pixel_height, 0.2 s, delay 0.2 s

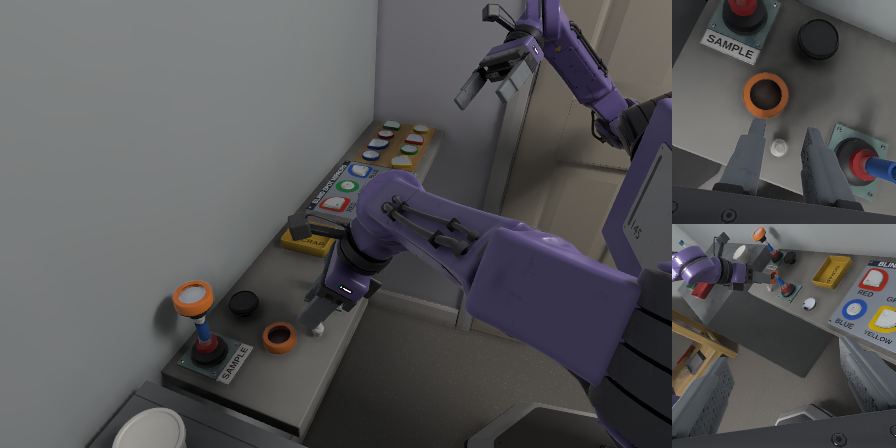R 262 283 768, -62 49 -61, -44 43 79, 94. L -39 462 427, -50 86 9, 18 0 98, 34. Base. Camera 518, -1 59 80, 100 1 0

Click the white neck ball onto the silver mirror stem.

R481096235 L313314041500500500500 B500500500
